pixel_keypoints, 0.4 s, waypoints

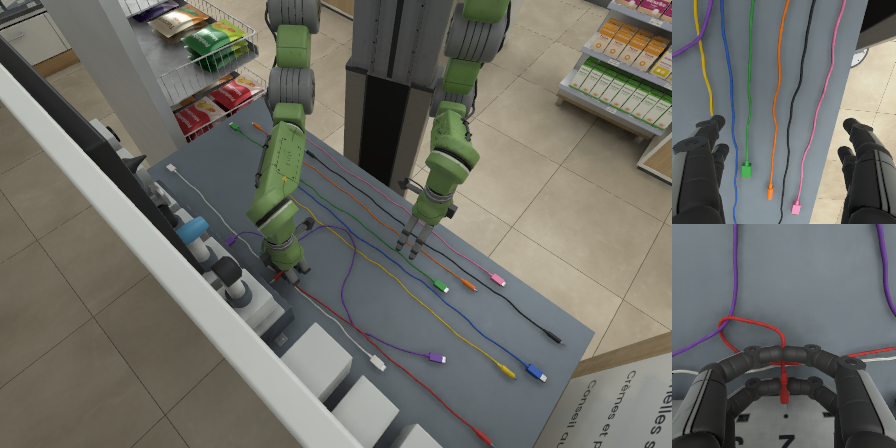R -115 109 865, 0 52 85, 72 60 -36, 0, tips 19 -7 131, 18 5 131, -18 10 130, -18 -10 130. L 211 13 875, -1 52 86, 62 -67 41, 126, tips 18 74 147, 18 -74 147, -18 -74 147, -18 74 147. Base. Camera 821, 1 -52 -85

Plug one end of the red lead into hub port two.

R441535495445564497452575495t500520483i500471474m500473479r500528479 L597464500i500500500 B500500500
